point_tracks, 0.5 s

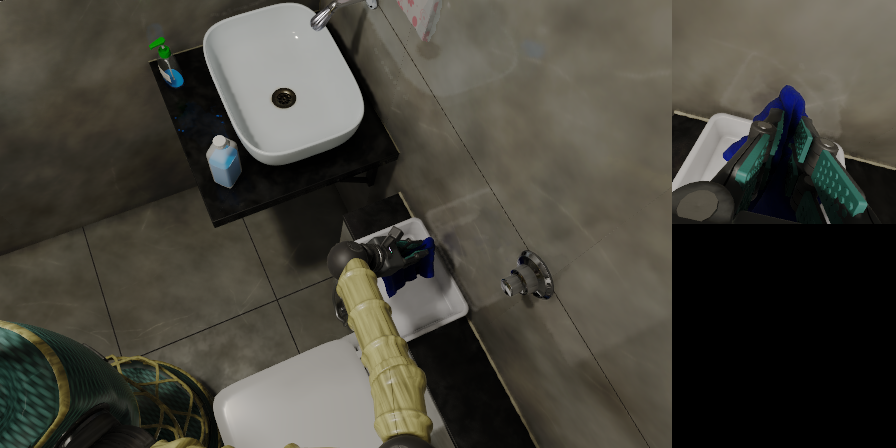R 188 68 1337, 71 -5 70, 40 85 -34, 13. Camera 2108, 6 -40 -92
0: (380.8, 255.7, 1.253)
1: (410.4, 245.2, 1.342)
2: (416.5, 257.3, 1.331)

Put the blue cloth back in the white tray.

0: (381.8, 273.9, 1.355)
1: (409.0, 265.5, 1.446)
2: (413.6, 275.0, 1.436)
